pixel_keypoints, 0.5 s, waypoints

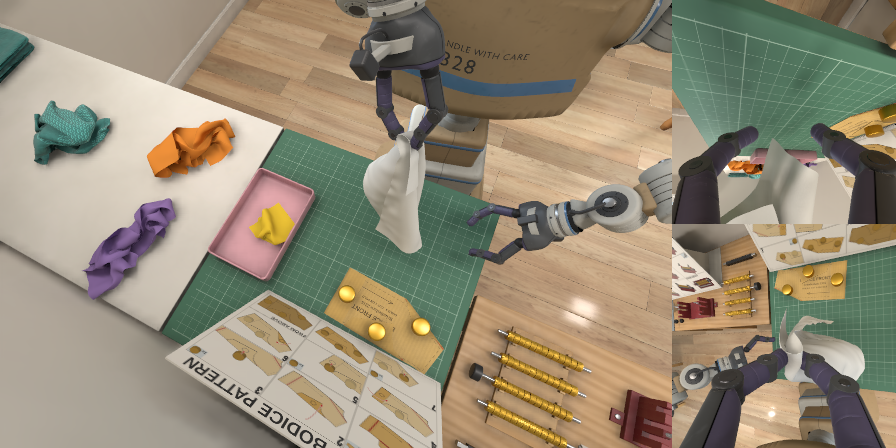R 104 -114 423, 27 72 64, -75 -27 61, 0, tips 0 -3 146, 0 11 149. L 295 27 676, -61 21 76, -10 94 -34, 50, tips 0 34 146, 0 -33 147. Base. Camera 1522, -7 -34 -94

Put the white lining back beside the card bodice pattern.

R564226500t500522487i500463477 L679559412607566420620514417t500502500i500498500
